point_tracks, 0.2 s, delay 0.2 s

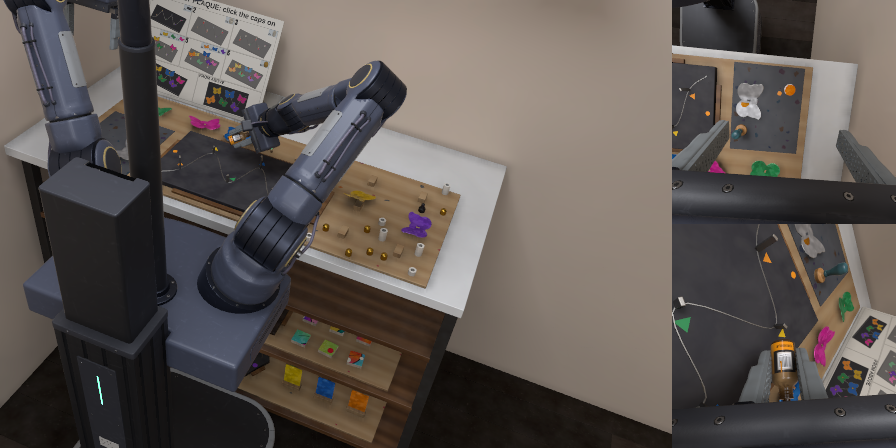R -251 -218 1674, -71 18 68, -32 -94 -9, 24. L -578 -441 1555, -20 86 47, -93 -32 18, 110. Base. Camera 1905, 13 -75 -65
0: (266.5, 124.2, 1.593)
1: (239.0, 145.4, 1.676)
2: (233.3, 129.0, 1.672)
10: (92.0, -16.0, 1.499)
11: (66.9, 29.1, 1.567)
12: (114.5, 43.7, 1.543)
base: (0.000, 0.000, 0.000)

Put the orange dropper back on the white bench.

0: (305.1, 131.0, 1.590)
1: (282.8, 150.8, 1.688)
2: (274.0, 137.7, 1.678)
10: (92.1, -16.0, 1.499)
11: (67.0, 29.0, 1.567)
12: (114.6, 43.7, 1.543)
